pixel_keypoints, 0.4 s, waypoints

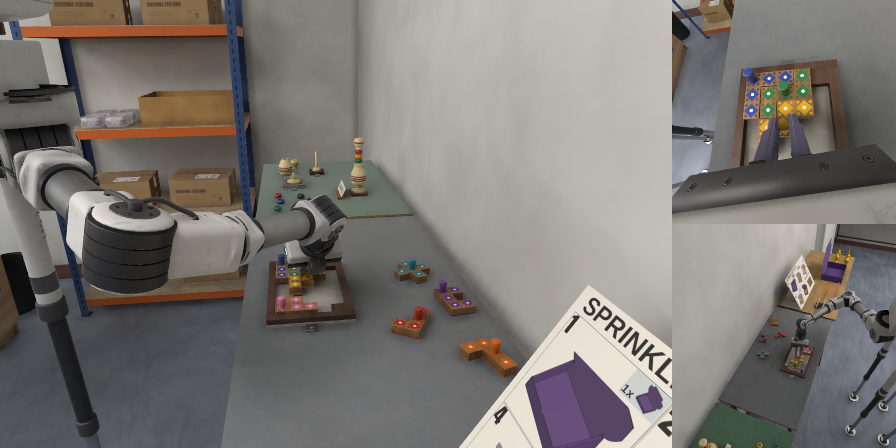R -62 99 1000, -18 49 85, 96 -11 26, 15. Base. Camera 507, -1 -93 -36

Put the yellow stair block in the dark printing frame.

R478533502466570504476568500 B499500500
